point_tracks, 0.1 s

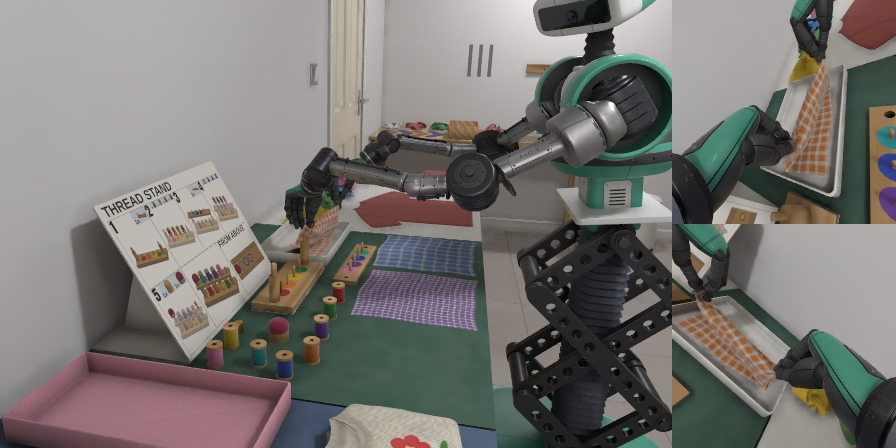R 5 -68 1528, -22 96 19, -97 -21 -8, 0, tips 14 43 125, 21 50 125, 4 47 126, -13 47 122, -28 49 109. L -72 0 1342, -8 90 42, 38 42 -82, 0, tips 17 -47 124, 22 -55 127, 3 -48 126, -13 -47 122, -27 -49 109. Base. Camera 496, 1 -95 -30
0: (346.3, 158.7, 1.506)
1: (340.3, 200.3, 1.529)
2: (333.5, 198.8, 1.527)
3: (0.014, 0.043, 0.125)
4: (0.021, 0.050, 0.125)
5: (0.004, 0.047, 0.126)
6: (-0.013, 0.047, 0.122)
7: (-0.028, 0.049, 0.109)
10: (309.6, 178.6, 1.292)
11: (308.0, 224.8, 1.334)
12: (305.3, 221.4, 1.350)
13: (0.017, -0.047, 0.124)
14: (0.022, -0.055, 0.127)
15: (0.003, -0.048, 0.126)
16: (-0.013, -0.047, 0.122)
17: (-0.027, -0.049, 0.109)
base: (0.000, 0.000, 0.000)

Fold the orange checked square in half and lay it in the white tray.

0: (344.7, 153.8, 1.497)
1: (337.8, 195.4, 1.522)
2: (331.0, 193.8, 1.521)
3: (0.017, 0.064, 0.117)
4: (0.020, 0.037, 0.120)
5: (0.005, 0.041, 0.123)
10: (309.9, 175.5, 1.286)
11: (307.1, 221.0, 1.334)
12: (303.9, 217.4, 1.349)
13: (0.017, -0.061, 0.117)
14: (0.020, -0.043, 0.122)
15: (0.005, -0.041, 0.122)
